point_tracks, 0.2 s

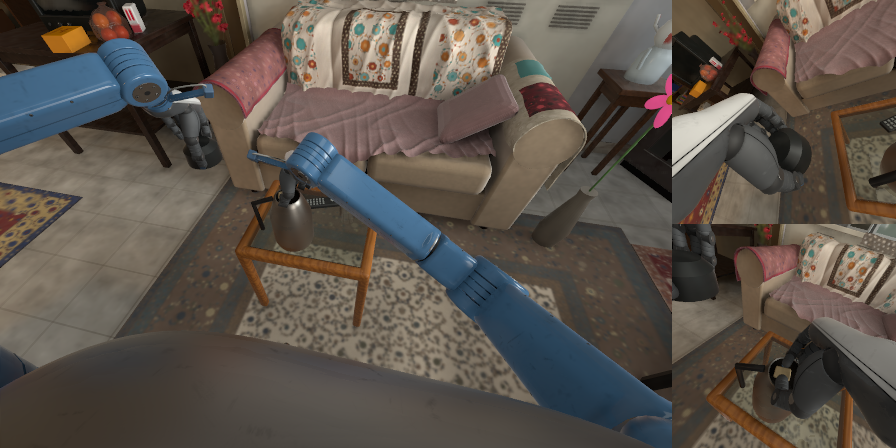R -150 -83 792, -37 59 72, 5 -76 64, 7, tips 25 45 154, 25 84 156, 9 64 89, -14 60 80, -31 59 73. L -366 -204 752, 0 65 76, 22 75 -63, 83, tips 22 -13 177, 30 -117 178, 6 -118 178, -18 -112 172, -39 -127 155. Camera 764, 0 -65 -76
0: (294.1, 163.6, 0.705)
1: (282.6, 197.6, 0.783)
2: (284.2, 191.1, 0.801)
3: (0.025, 0.045, 0.154)
4: (0.025, 0.084, 0.156)
5: (0.009, 0.064, 0.089)
6: (-0.014, 0.060, 0.080)
7: (-0.031, 0.059, 0.073)
10: (184.0, 106.8, 0.660)
11: (200.6, 160.3, 0.720)
12: (203.8, 138.7, 0.785)
13: (0.022, -0.013, 0.177)
14: (0.030, -0.117, 0.178)
15: (0.006, -0.118, 0.178)
16: (-0.018, -0.112, 0.172)
17: (-0.039, -0.127, 0.155)

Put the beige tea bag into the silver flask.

0: (293.7, 164.0, 0.706)
1: (282.4, 197.1, 0.786)
2: (283.6, 192.3, 0.799)
3: (0.025, 0.050, 0.152)
4: (0.026, 0.080, 0.155)
5: (0.009, 0.064, 0.090)
7: (-0.030, 0.059, 0.073)
10: (183.9, 106.8, 0.660)
11: (200.8, 158.6, 0.724)
12: (203.5, 140.2, 0.780)
13: (0.024, -0.048, 0.172)
14: (0.029, -0.097, 0.176)
15: (0.007, -0.106, 0.176)
